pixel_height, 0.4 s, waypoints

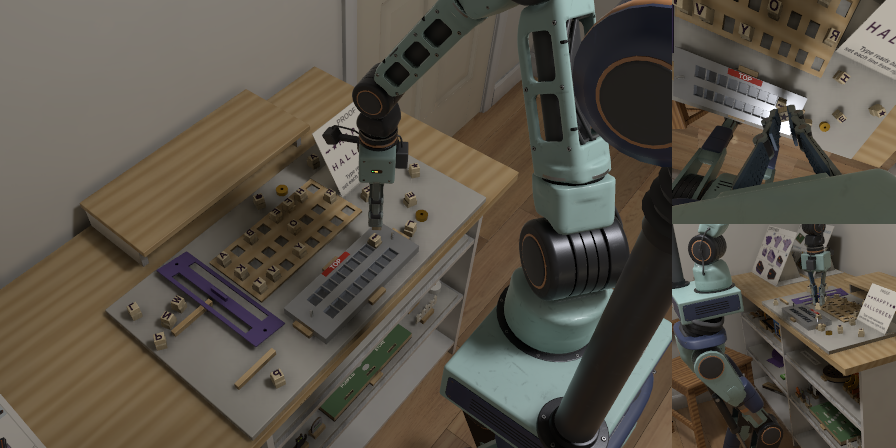R 54 982 878, 0 100 -1, 7 1 100, 15. Base. Camera 1095, -1 76 66, 100 2 0

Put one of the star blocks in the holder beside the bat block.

R369221109500417501493 B500500500
